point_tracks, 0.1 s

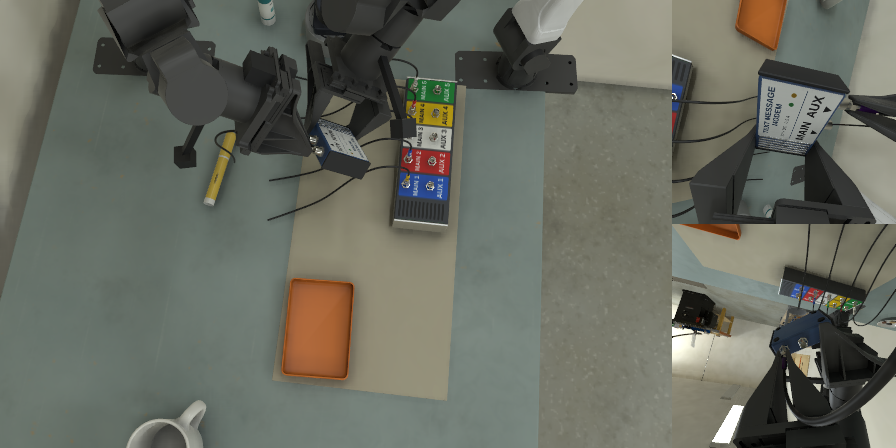R -41 -92 762, 84 22 50, -15 -79 60, 8. L -9 -116 832, -51 56 65, -85 -20 -49, 60. Camera 929, -1 -29 -96
0: (207.3, 116.5, 0.703)
1: (302.2, 154.7, 0.754)
2: (299.4, 138.3, 0.771)
10: (378.6, 68.8, 0.754)
11: (301.7, 126.5, 0.812)
12: (353.3, 142.6, 0.851)

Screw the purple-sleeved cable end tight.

0: (207.3, 115.2, 0.703)
1: (299.6, 154.3, 0.760)
2: (301.6, 136.7, 0.766)
10: (378.7, 69.0, 0.754)
11: (305.2, 127.7, 0.815)
12: (350.3, 141.8, 0.849)
